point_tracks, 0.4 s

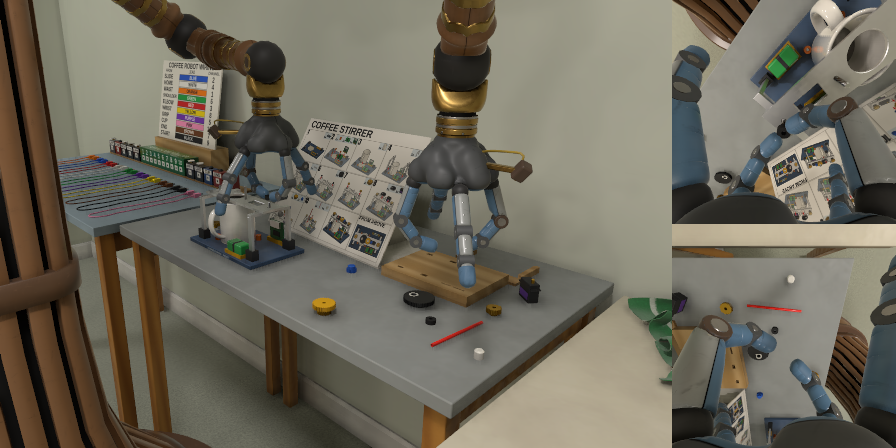R 173 41 852, -1 95 31, -100 -1 1, 32, tips 0 -26 163, 143 0 160, 0 25 163, -146 0 158. L -143 -53 1172, -1 95 31, -69 -23 69, 14, tips 0 16 162, 121 0 174, 0 -17 162, -121 0 175. Base. Camera 452, 1 -95 -31
0: (451.9, 174.1, 0.815)
1: (462.9, 249.6, 0.852)
2: (429.7, 249.3, 0.852)
3: (0.000, -0.026, 0.163)
4: (0.143, 0.000, 0.160)
5: (0.000, 0.025, 0.163)
6: (-0.146, 0.000, 0.158)
10: (266.4, 142.6, 1.136)
11: (263.4, 196.9, 1.184)
12: (273.0, 200.0, 1.161)
13: (0.000, 0.016, 0.162)
14: (0.121, 0.000, 0.174)
15: (0.000, -0.017, 0.162)
16: (-0.121, 0.000, 0.175)
base: (0.000, 0.000, 0.000)

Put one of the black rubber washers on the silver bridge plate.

0: (451.9, 174.1, 0.815)
1: (462.4, 249.7, 0.852)
2: (430.3, 249.3, 0.852)
3: (0.000, -0.024, 0.163)
4: (0.146, 0.000, 0.158)
5: (0.000, 0.025, 0.162)
10: (266.7, 143.9, 1.136)
11: (265.6, 198.7, 1.180)
12: (271.2, 200.5, 1.166)
13: (0.000, 0.015, 0.161)
15: (0.000, -0.014, 0.159)
